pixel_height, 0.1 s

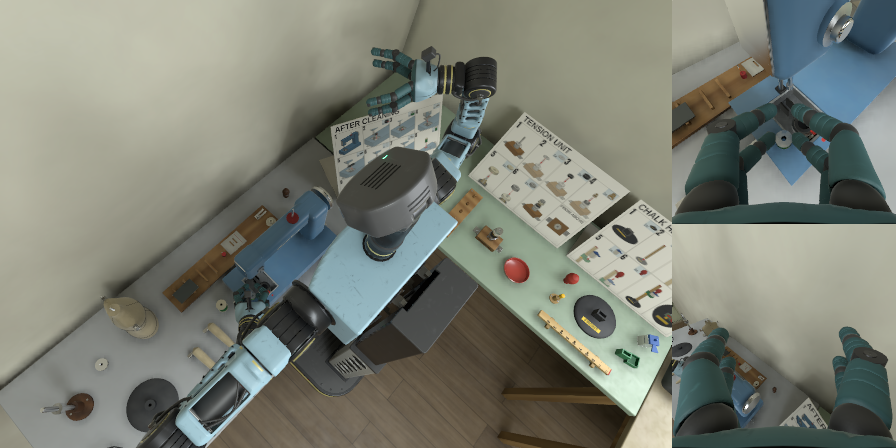R 167 675 628, -95 28 12, 9 -10 99, 112, tips 19 -66 131, 19 66 131, -19 66 131, -19 -66 131. L -113 1188 265, -8 64 76, 100 0 10, 14, tips 19 15 131, 19 -15 131, -19 -16 131, -19 16 131. Base. Camera 1290, 11 92 38, 99 -12 0

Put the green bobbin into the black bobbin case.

R375081614 L261286088508481501499t500500500i500499501m500506498r500494498 B500500500
